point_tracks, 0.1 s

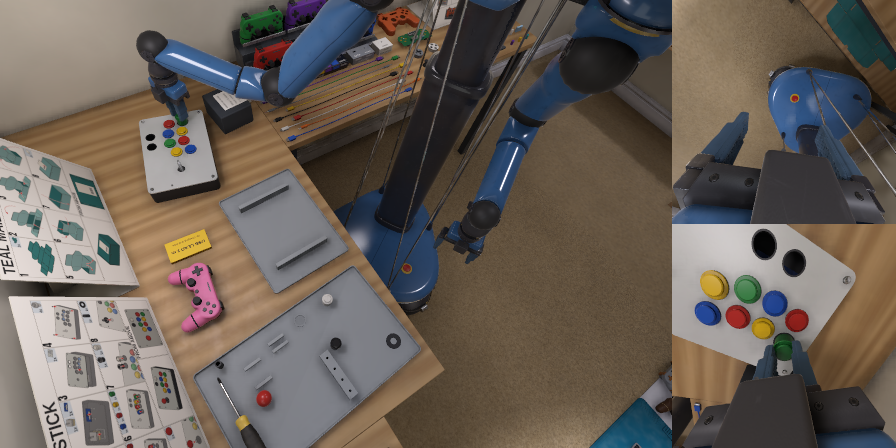R -473 -334 1117, -9 47 88, -83 -52 20, 24. L 360 83 1142, -8 47 88, -89 -43 15, 94. Base. Camera 1734, 8 -47 -88
0: (165.4, 79.9, 1.012)
1: (183.5, 115.5, 1.113)
2: (172.6, 108.9, 1.122)
10: (467.2, 232.5, 1.037)
11: (434.6, 241.9, 1.151)
12: (469.3, 258.3, 1.133)
base: (0.000, 0.000, 0.000)

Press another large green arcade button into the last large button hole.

0: (166.9, 83.4, 1.022)
1: (183.6, 117.7, 1.124)
2: (175.0, 112.5, 1.131)
10: (467.2, 232.6, 1.037)
11: (434.6, 241.9, 1.151)
12: (469.3, 258.4, 1.133)
